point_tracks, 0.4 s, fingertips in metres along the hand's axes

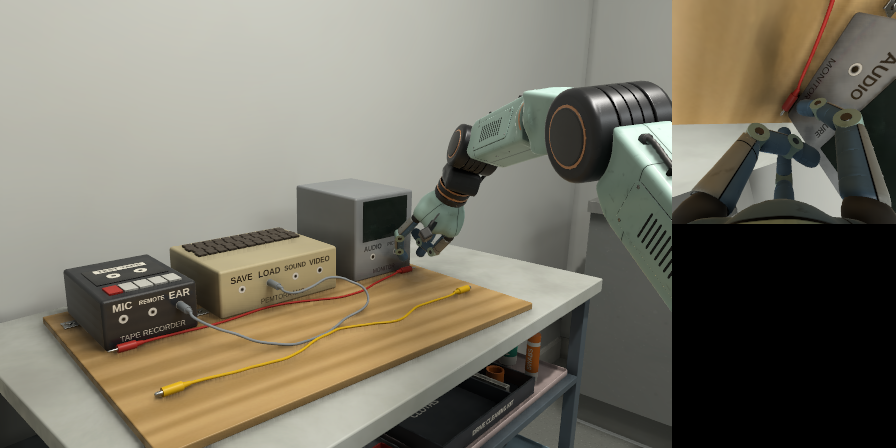R 156 64 1122, -30 74 60, -51 -66 56, 37, tips 0 29 102, 22 13 146, -22 13 147. Base. Camera 1256, 0 -97 -24
0: (441.7, 208.8, 1.050)
1: (425.0, 266.3, 1.106)
2: (407.7, 246.1, 1.137)
3 thumb: (0.000, 0.029, 0.102)
4 index: (0.022, 0.013, 0.146)
5 middle: (-0.022, 0.013, 0.147)
base: (0.000, 0.000, 0.000)

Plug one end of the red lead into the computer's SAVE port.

0: (433.1, 218.6, 1.066)
1: (416.6, 275.0, 1.121)
2: (399.0, 254.9, 1.152)
